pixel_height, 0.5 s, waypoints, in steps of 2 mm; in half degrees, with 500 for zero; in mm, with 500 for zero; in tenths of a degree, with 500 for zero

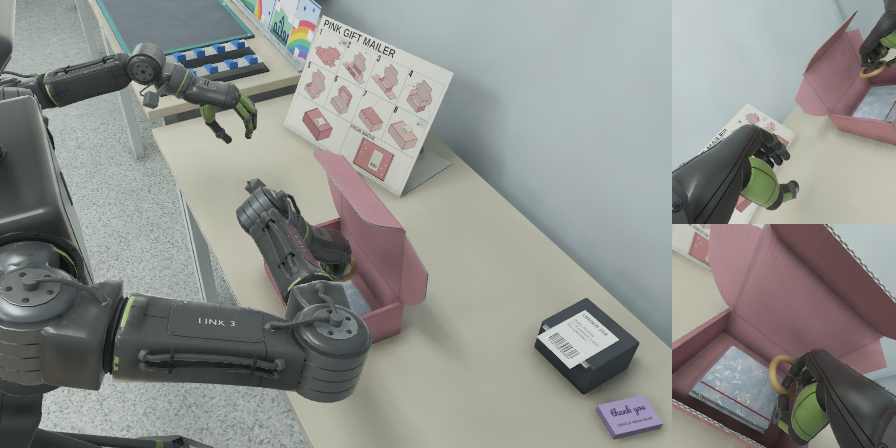R -24 817 782, 0 100 -1, 91 1 41, 1, tips 17 35 106, 19 57 108, 6 45 63, -10 43 56, -22 42 51. L -208 730 1107, 31 95 1, -95 31 0, 30, tips 15 -24 125, 21 -69 125, 4 -70 126, -12 -70 122, -28 -72 109. Base. Camera 1733, 0 66 75, 100 1 0

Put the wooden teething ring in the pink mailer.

R312257448501478499499t501505498i501497499m500500500r500500500l500500500 L236134501500500500499t500500499i500500500m500500500r500500500l500500500 B500500500
